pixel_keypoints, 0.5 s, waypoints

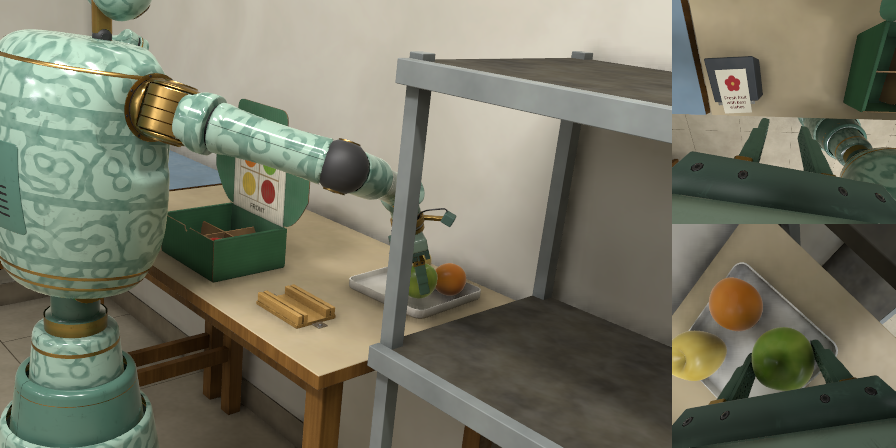R 178 118 1698, 22 87 43, 13 41 -90, 72. L -514 -229 1998, -7 95 31, 47 30 -83, 41. Base. Camera 1472, 8 -95 -30

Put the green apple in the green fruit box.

R556445486562508485571534488 L295292500 B501500500
